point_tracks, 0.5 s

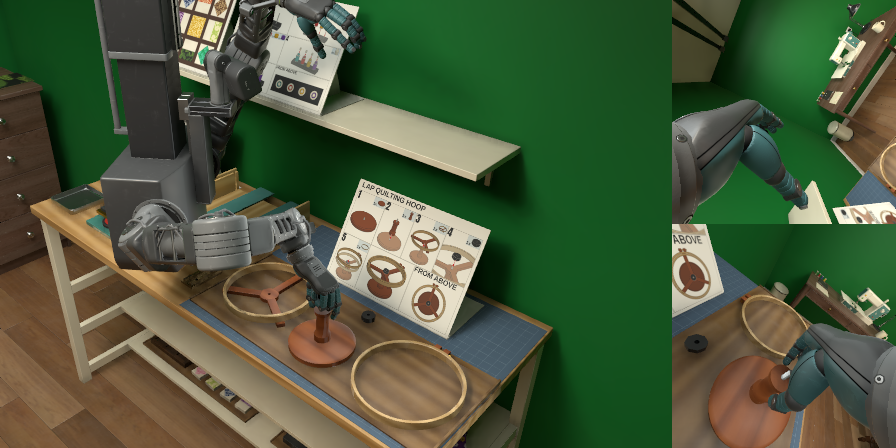R -31 205 1560, -3 86 50, 76 34 -55, 34, tips 15 13 124, 15 80 126, 6 44 74, -10 41 65. L 1 -354 1307, 54 72 43, -53 -10 84, 96, tips 15 12 123, 21 -106 124, 4 -106 125, -13 -107 122. Base. Camera 1098, 3 -86 -51
0: (323.1, 266.6, 1.499)
1: (313.9, 303.1, 1.574)
2: (330.5, 312.3, 1.545)
3: (0.015, 0.013, 0.124)
4: (0.015, 0.080, 0.126)
5: (0.006, 0.044, 0.074)
6: (-0.010, 0.041, 0.065)
10: (302.3, -2.8, 1.256)
11: (320.9, 52.4, 1.356)
12: (351.4, 44.8, 1.259)
13: (0.015, 0.012, 0.123)
14: (0.021, -0.106, 0.124)
15: (0.004, -0.106, 0.125)
16: (-0.013, -0.107, 0.122)
base: (0.000, 0.000, 0.000)

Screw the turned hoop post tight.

0: (322.9, 267.0, 1.499)
1: (311.6, 309.6, 1.553)
2: (332.5, 306.3, 1.566)
3: (0.015, 0.014, 0.124)
4: (0.016, 0.080, 0.126)
6: (-0.010, 0.040, 0.066)
10: (302.3, -2.8, 1.256)
11: (320.9, 52.4, 1.356)
12: (351.4, 44.9, 1.259)
